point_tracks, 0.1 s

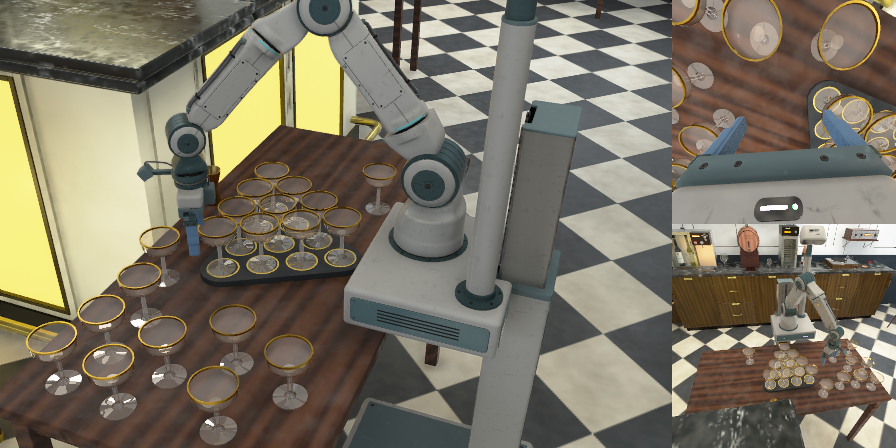R -288 20 1494, -1 84 54, -9 -53 84, 106. Base. Camera 1015, 1 -84 -54
0: (189.8, 182.0, 1.430)
1: (193.3, 250.1, 1.441)
2: (197.6, 216.8, 1.547)
base: (0.000, 0.000, 0.000)

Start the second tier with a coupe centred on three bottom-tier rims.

0: (174.7, 179.5, 1.466)
1: (175.1, 246.0, 1.478)
2: (185.5, 213.5, 1.584)
